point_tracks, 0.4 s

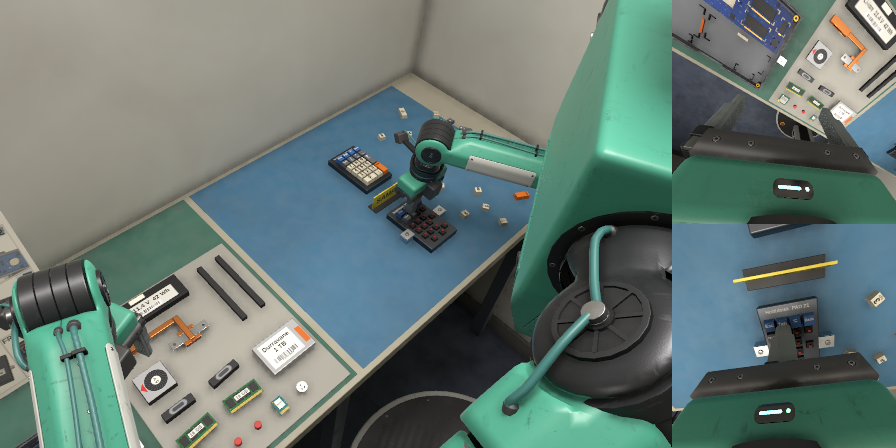R 172 -39 1230, -12 59 80, 73 -49 48, 0. L -289 212 702, -5 65 76, 39 -69 61, 110. Base. Camera 943, 6 -65 -76
0: (422.9, 171.0, 1.135)
1: (407.0, 208.2, 1.225)
2: (412.8, 204.1, 1.235)
10: (87.0, 341.3, 0.611)
11: (144.3, 344.3, 0.742)
12: (80.6, 431.3, 0.662)
base: (0.000, 0.000, 0.000)

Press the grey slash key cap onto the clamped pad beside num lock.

0: (425.5, 162.9, 1.122)
1: (409.1, 201.2, 1.213)
2: (415.0, 197.1, 1.222)
10: (87.1, 339.3, 0.612)
11: (144.2, 342.7, 0.743)
12: (80.5, 429.4, 0.663)
